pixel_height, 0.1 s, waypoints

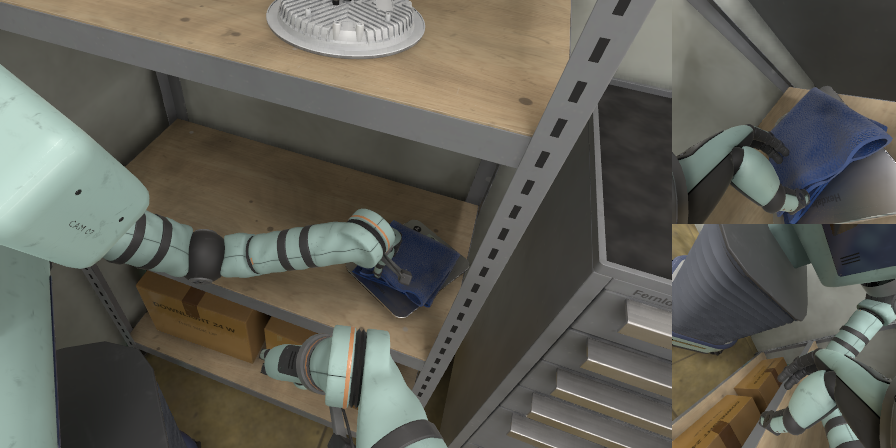R -17 598 259, 18 94 30, -95 9 30, 41, tips 12 13 104, 18 66 105, 3 66 106. L 137 693 529, 2 100 4, -48 5 -88, 46, tips 13 -10 104, 18 -69 105, 3 -69 105. Camera 752, 5 74 67, 100 -6 0

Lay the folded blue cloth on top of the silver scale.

R296372155500500500499t500500500i500500500m501500500 L383262060501501500501t500500500i499499501m500500501
